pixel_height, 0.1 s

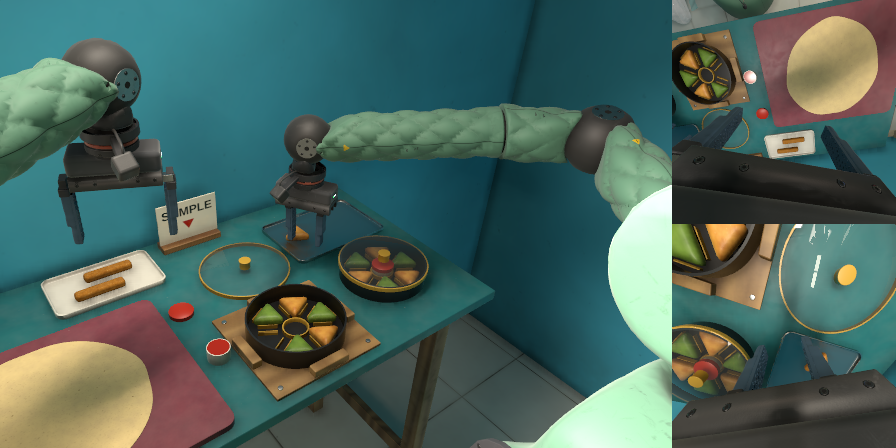R -25 610 919, 0 100 -1, -94 0 34, 48. L -261 422 633, 0 100 0, -96 0 -27, 110. Camera 682, 3 53 85, 100 -6 0

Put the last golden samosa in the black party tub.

R301223070501499500500 L125228259500500500500
